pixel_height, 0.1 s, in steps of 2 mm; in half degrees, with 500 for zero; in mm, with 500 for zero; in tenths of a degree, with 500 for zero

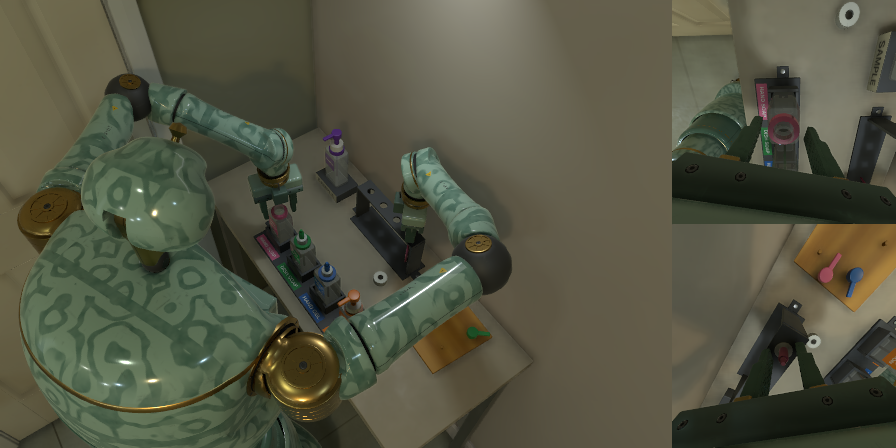R 161 1061 722, 0 100 1, -18 1 -98, 31. L -137 1074 790, 0 100 0, 94 0 33, 55. Base. Camera 2025, 0 82 57, 100 1 0

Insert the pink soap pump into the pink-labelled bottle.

R410229483500500500477 L278209476500500500500 B500500500
